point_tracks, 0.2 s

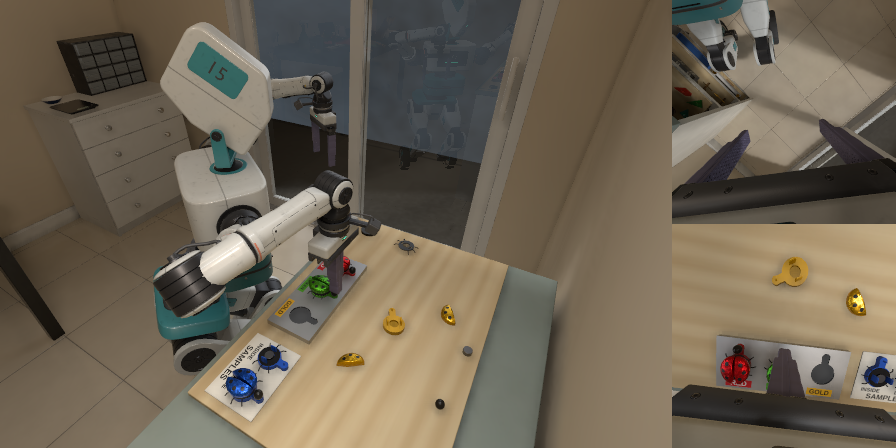R 0 145 852, 2 81 58, -53 50 -69, 0. L -45 -254 1361, 1 82 58, -42 -52 74, 128. Base. Camera 672, -1 -81 -58
0: (333.7, 245.2, 0.782)
1: (337.1, 282.9, 0.859)
2: (332.6, 288.3, 0.845)
10: (321.9, 122.8, 1.291)
11: (315.2, 146.9, 1.416)
12: (331.2, 162.3, 1.306)
base: (0.000, 0.000, 0.000)

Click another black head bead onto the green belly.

0: (334.5, 252.1, 0.793)
1: (337.2, 288.7, 0.870)
2: (332.7, 294.1, 0.856)
10: (322.4, 122.9, 1.291)
11: (315.5, 147.0, 1.415)
12: (331.6, 162.5, 1.306)
